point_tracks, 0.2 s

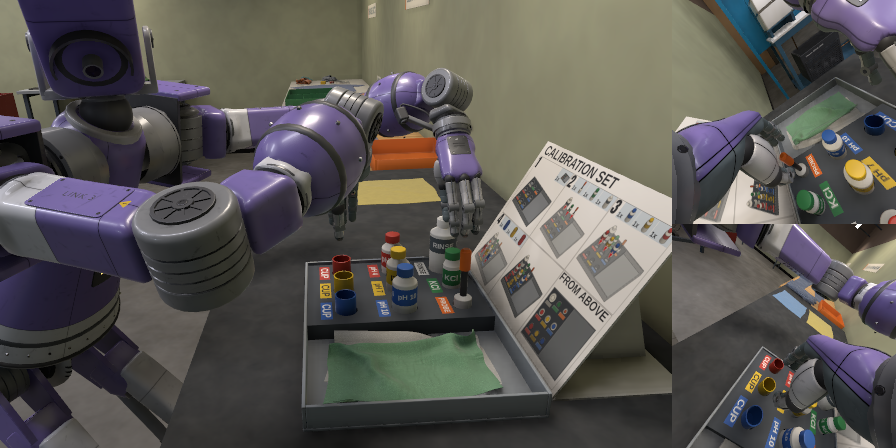R 4 8 826, 3 93 36, -7 -36 93, 51, tips 15 34 124, 21 100 126, 4 100 125, -13 100 121. L 193 -11 860, 3 93 36, -7 -36 93, 51, tips 15 -34 124, 21 -100 125, 4 -100 125, -12 -100 122. Base. Camera 480, -3 -93 -36
0: (335.1, 155.9, 0.783)
1: (339.2, 236.2, 0.793)
2: (336.1, 220.2, 0.859)
3: (0.015, 0.034, 0.124)
4: (0.021, 0.100, 0.126)
5: (0.004, 0.100, 0.125)
6: (-0.013, 0.100, 0.121)
10: (452.2, 146.8, 0.816)
11: (442.9, 209.4, 0.893)
12: (454.4, 224.0, 0.827)
13: (0.015, -0.034, 0.124)
14: (0.021, -0.100, 0.125)
15: (0.004, -0.100, 0.125)
16: (-0.012, -0.100, 0.122)
base: (0.000, 0.000, 0.000)

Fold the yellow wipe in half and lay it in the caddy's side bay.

0: (335.0, 155.8, 0.783)
1: (339.1, 236.1, 0.793)
2: (336.0, 220.2, 0.860)
4: (0.021, 0.099, 0.126)
10: (452.2, 146.7, 0.816)
11: (442.9, 209.4, 0.893)
12: (454.3, 223.8, 0.827)
16: (-0.012, -0.101, 0.122)
base: (-0.009, 0.029, 0.000)
